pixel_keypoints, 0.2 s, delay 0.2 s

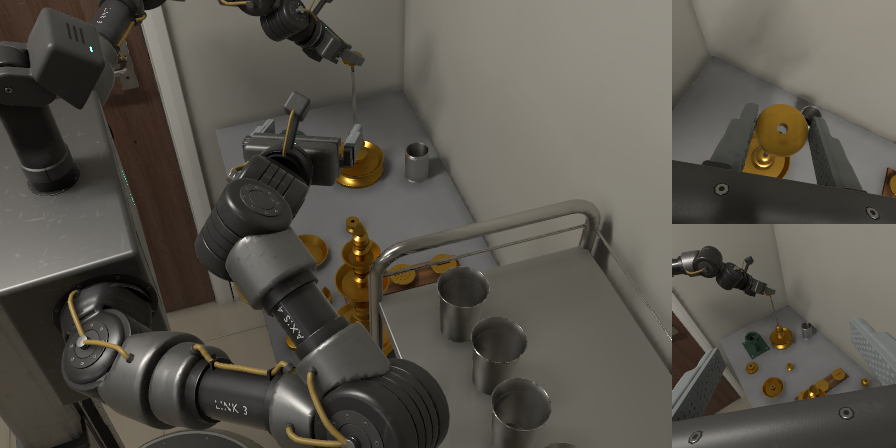R -31 -123 1031, 22 -45 86, 98 8 -20, 110. L 34 -371 1685, 66 17 73, 50 62 -60, 45. Base. Camera 2112, -5 -67 -74

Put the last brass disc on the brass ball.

R450413499 L478221504521260505508241502 B500500500
